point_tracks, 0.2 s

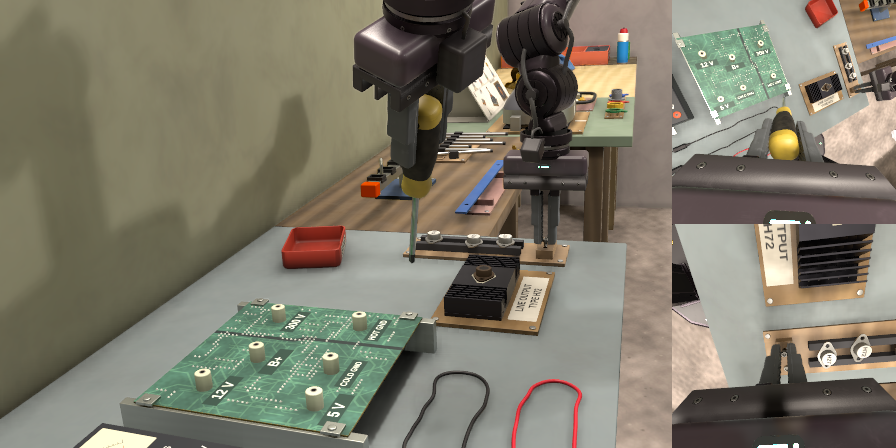R 303 16 1063, 8 95 30, -93 -4 38, 8. L 70 -72 621, 4 67 74, 69 -55 47, 30. Base. Camera 397, -8 -95 -30
0: (544.9, 152.4, 1.028)
1: (554.3, 234.2, 1.058)
2: (534.4, 233.3, 1.069)
10: (425.8, 11.9, 0.532)
11: (436.7, 123.3, 0.632)
12: (398.6, 152.9, 0.609)
base: (0.000, 0.000, 0.000)

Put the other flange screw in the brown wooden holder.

0: (544.3, 154.9, 1.029)
1: (552.8, 236.5, 1.060)
2: (534.7, 235.7, 1.069)
10: (426.1, 11.5, 0.532)
11: (426.0, 131.5, 0.625)
12: (410.6, 143.5, 0.616)
